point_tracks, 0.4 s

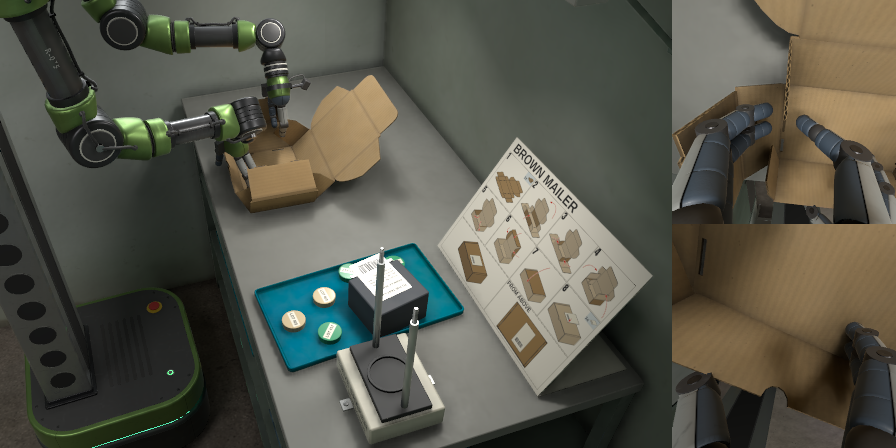R -249 -122 1648, -1 67 74, 71 52 -47, 126, tips 0 -75 145, 12 74 146, -12 76 146. L -147 -257 1725, -1 72 70, 28 67 -69, 26, tips 0 22 146, 12 -21 146, -12 -21 146. Base. Camera 1814, 0 -75 -66
0: (230.8, 137.7, 1.559)
1: (217.9, 160.5, 1.682)
2: (254.9, 188.9, 1.613)
3: (0.000, -0.075, 0.145)
4: (0.012, 0.074, 0.146)
5: (-0.012, 0.076, 0.146)
10: (277.1, 86.2, 1.642)
11: (281.3, 130.5, 1.710)
12: (277.4, 120.6, 1.741)
13: (0.000, 0.022, 0.146)
14: (0.012, -0.021, 0.146)
15: (-0.012, -0.021, 0.146)
base: (0.000, 0.000, 0.000)

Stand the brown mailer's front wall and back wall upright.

0: (232.1, 144.2, 1.563)
1: (218.3, 164.7, 1.684)
2: (252.8, 194.1, 1.625)
3: (0.000, -0.073, 0.146)
4: (0.012, 0.074, 0.147)
5: (-0.012, 0.051, 0.152)
10: (277.6, 87.4, 1.645)
11: (281.9, 131.6, 1.713)
12: (278.0, 121.7, 1.745)
13: (0.000, 0.023, 0.145)
